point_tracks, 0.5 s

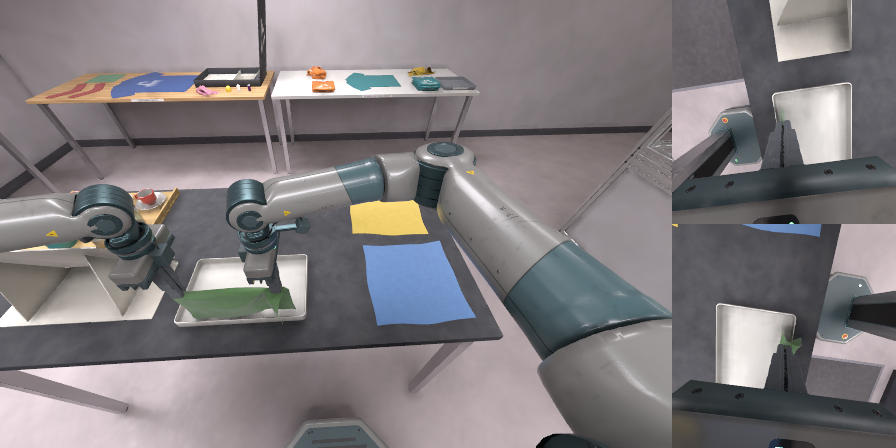R -146 151 597, 0 70 71, 6 71 -70, 2. L -377 161 588, 0 70 71, -6 -71 70, 2. Base. Camera 678, 0 -70 -71
0: (264.8, 255.3, 0.512)
1: (275.3, 281.5, 0.605)
2: (274.3, 289.6, 0.589)
10: (150.0, 260.6, 0.502)
11: (178.6, 286.4, 0.595)
12: (175.0, 294.7, 0.580)
base: (0.000, 0.000, 0.000)

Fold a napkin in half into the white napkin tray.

0: (269.6, 248.3, 0.556)
1: (278.5, 275.2, 0.646)
2: (277.6, 282.7, 0.629)
10: (163.4, 253.3, 0.545)
11: (187.8, 279.8, 0.636)
12: (184.3, 287.6, 0.619)
